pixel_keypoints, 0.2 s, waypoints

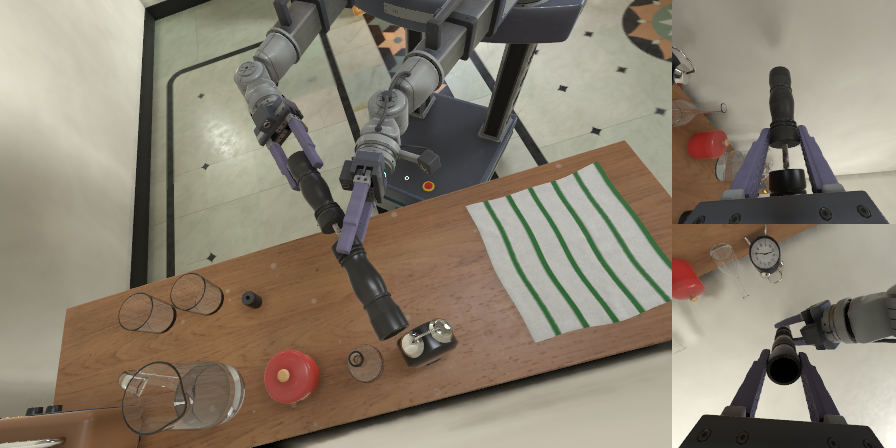R -48 -81 531, 44 77 -46, 65 -63 -43, 40. L 17 36 461, -28 89 -35, -21 -42 -88, 40. Camera 723, -20 -42 -89

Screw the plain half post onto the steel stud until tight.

R441349501466438512470404487 L533427500508528509515547491
